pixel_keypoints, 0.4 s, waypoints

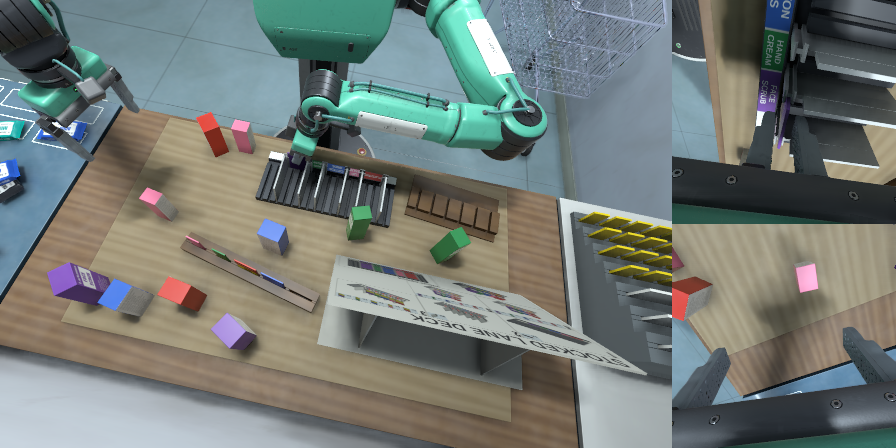R -404 -169 558, -7 38 92, -41 83 -38, 110. L -92 -168 767, -32 32 89, -20 90 -40, 18. Base. Camera 728, 7 -39 -92

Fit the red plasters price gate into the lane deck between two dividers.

R224274500 L469339421456398433460378434 B500500500
